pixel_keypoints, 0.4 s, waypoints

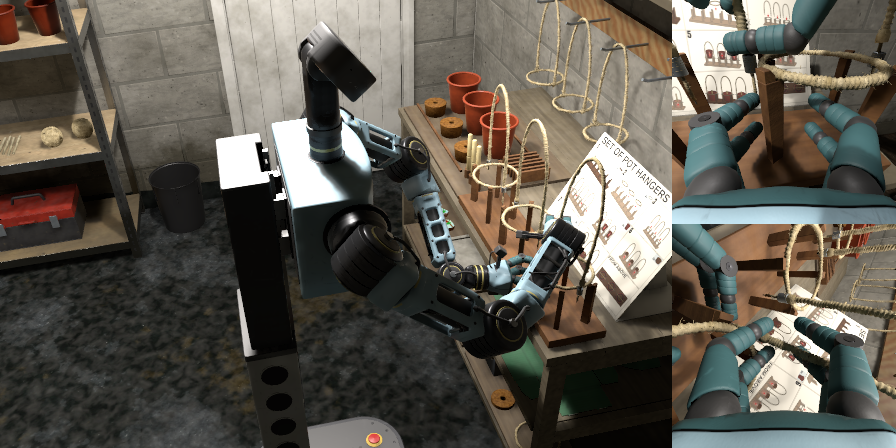R 515 32 1628, 23 0 97, 9 -100 -2, 20, tips 19 -18 131, 19 18 131, -19 18 131, -19 -19 131. L 489 128 1645, 100 0 3, 2 59 -81, 49, tips 19 33 131, 19 -33 131, -19 -33 131, -19 33 131. Base. Camera 1931, -7 -81 -59

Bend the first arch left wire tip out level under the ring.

R722520502715531502715506502t500500500i500500500m500500500r500500500 L662582496716599494708567498t500500500i500500500m500500500r500500500
